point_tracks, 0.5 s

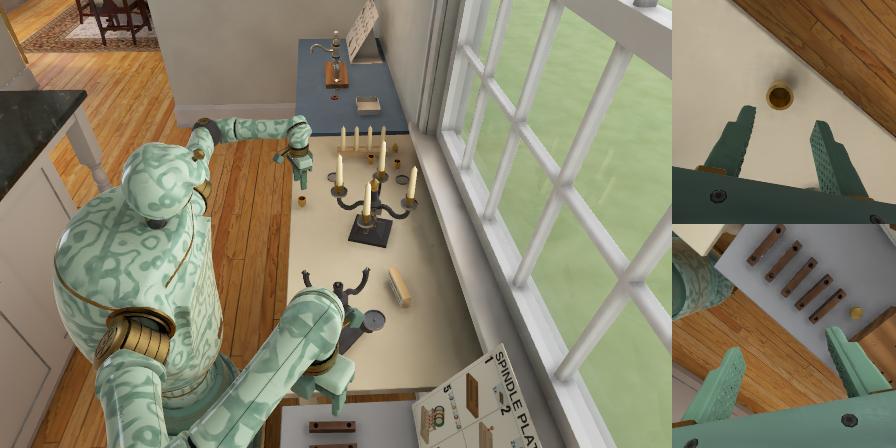R -32 281 706, -1 74 68, 86 35 -37, 69. L -126 -148 1513, -1 74 67, -47 -60 65, 47. Base. Camera 1023, 0 -74 -68
0: (313.7, 355.5, 0.625)
1: (293.4, 381.1, 0.723)
2: (338.9, 407.9, 0.690)
10: (297.7, 151.9, 1.432)
11: (295.3, 175.8, 1.535)
12: (303.2, 186.1, 1.491)
base: (0.000, 0.000, 0.000)

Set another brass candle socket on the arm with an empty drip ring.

0: (313.6, 355.7, 0.625)
1: (293.3, 381.3, 0.723)
2: (338.8, 408.1, 0.690)
10: (297.8, 156.2, 1.443)
11: (295.6, 179.6, 1.546)
12: (303.5, 189.9, 1.503)
